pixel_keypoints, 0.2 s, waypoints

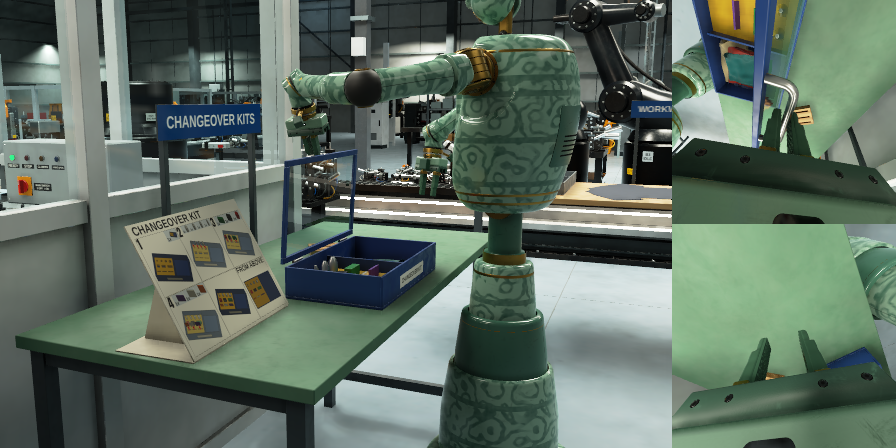R 322 -112 2416, -12 99 6, 66 12 -75, 40. L -60 -188 1953, 20 89 40, -90 1 43, 10. Base. Camera 504, -1 -98 -17

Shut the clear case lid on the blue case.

R594400500 L479339493484400493492399495
